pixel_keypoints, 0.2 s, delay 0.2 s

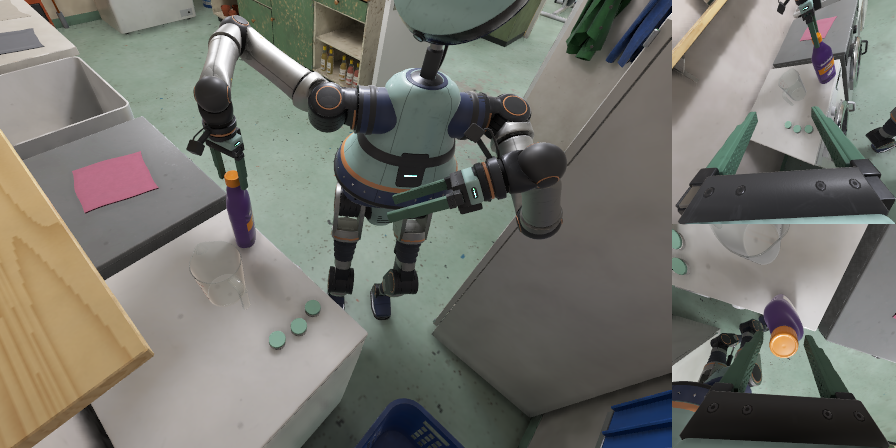R -259 -113 828, -7 63 77, -86 -43 28, 60. L 111 -31 591, -89 26 38, 26 -40 88, 80. Camera 829, 7 -63 -78

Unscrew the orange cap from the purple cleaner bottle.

R387373499403436506391427493 L629443500
